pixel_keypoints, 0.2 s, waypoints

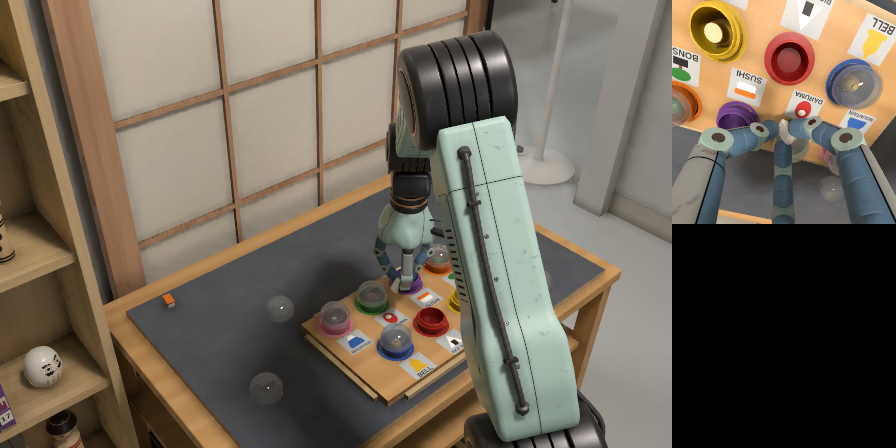R 113 89 1178, 0 81 59, -87 29 -40, 13, tips 0 -14 146, 13 6 146, -13 6 146. Base. Camera 861, 0 -81 -58

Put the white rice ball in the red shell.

R593507488593589489581598488i498500499m503499499 B499500500
